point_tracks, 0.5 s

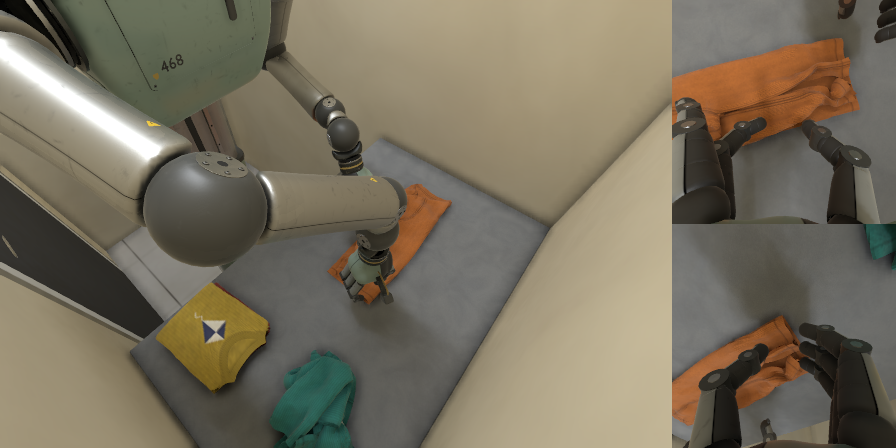R 73 141 751, 1 57 82, -93 31 -21, 35, tips 0 -27 145, 23 26 147, 0 26 147, -23 25 146. L 81 -11 855, 27 85 45, -87 42 -27, 40, tips 0 30 145, 23 -95 135, 0 -28 146, -23 -103 129. Base. Camera 785, -2 -57 -82
0: (370.6, 258.7, 0.653)
1: (376.8, 279.1, 0.757)
2: (355.5, 287.2, 0.746)
3: (0.000, -0.027, 0.145)
4: (0.023, 0.026, 0.147)
5: (0.000, 0.026, 0.147)
6: (-0.023, 0.025, 0.146)
10: (354.1, 178.0, 0.801)
11: (355.7, 223.7, 0.847)
12: (374.6, 214.3, 0.863)
13: (0.000, 0.030, 0.145)
14: (0.023, -0.095, 0.135)
15: (0.000, -0.028, 0.146)
16: (-0.023, -0.103, 0.129)
base: (0.000, 0.000, 0.000)

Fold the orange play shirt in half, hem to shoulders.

0: (375.7, 261.7, 0.661)
1: (379.1, 278.6, 0.770)
2: (361.9, 292.3, 0.750)
5: (0.000, 0.026, 0.146)
6: (-0.023, 0.026, 0.146)
10: (340.6, 196.9, 0.776)
11: (339.3, 242.2, 0.826)
12: (360.4, 234.3, 0.838)
14: (0.023, -0.100, 0.131)
